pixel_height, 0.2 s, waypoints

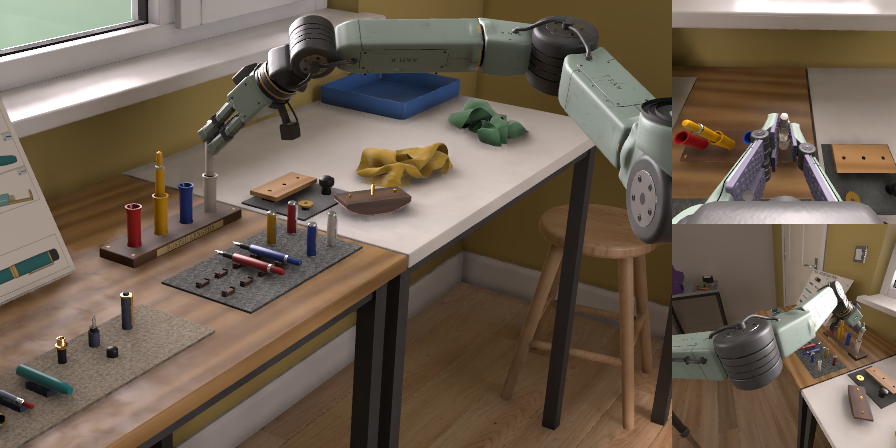R -166 537 1695, -60 70 40, 54 -1 84, 12. Base. Camera 680, 1 37 93, 100 -4 0

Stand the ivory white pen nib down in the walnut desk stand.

R216144129500500500488 B500500500
